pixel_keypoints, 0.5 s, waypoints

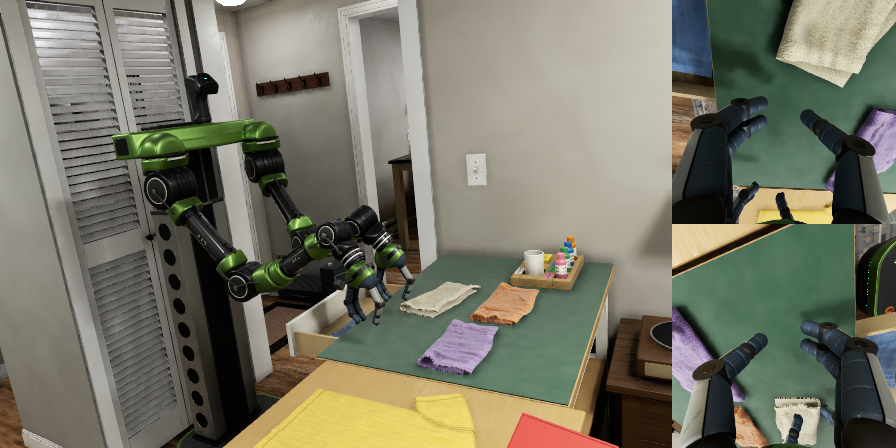R 82 245 1357, 17 97 17, -70 0 72, 36, tips 0 -27 146, 12 26 147, -12 25 147. L 172 204 1495, 17 97 19, 88 -6 -47, 36, tips 0 27 146, 12 -26 147, -12 -26 146. Base. Camera 1437, -12 -97 -22

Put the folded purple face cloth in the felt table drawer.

R540586453557657451538652456t500500500i500500500m500499500 L568555458586616456564616460t500500500i500500500m500500500 B501500500
